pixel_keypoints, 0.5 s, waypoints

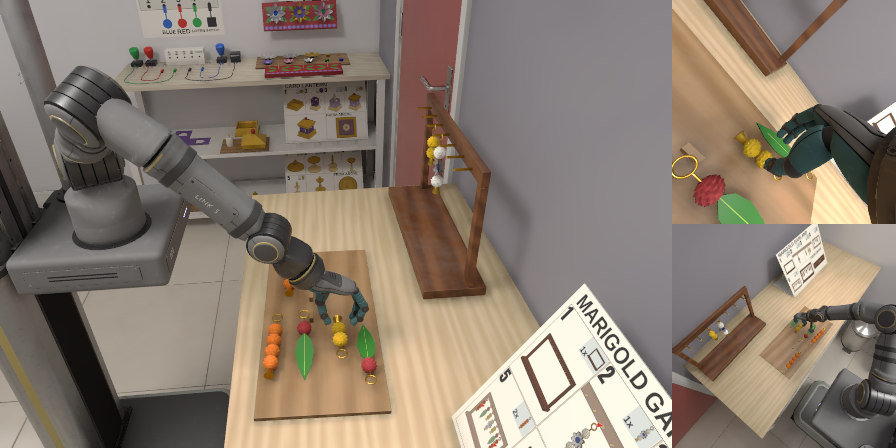R 8 168 911, 4 86 51, 99 -9 7, 33, tips 12 17 104, 18 62 105, 4 62 105. Base. Camera 703, -2 -84 -55

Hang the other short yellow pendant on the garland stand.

R501571493489651498515649496t500500500i500500500 B500500500
